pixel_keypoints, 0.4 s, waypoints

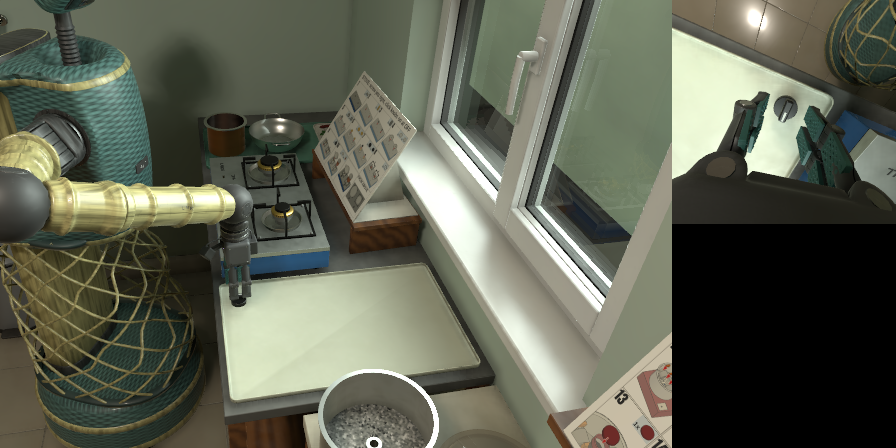R -237 145 1419, -5 82 57, -32 -55 77, 48. Base. Camera 1006, 5 -82 -57

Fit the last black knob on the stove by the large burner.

R400543514403612518401591510 B500500500
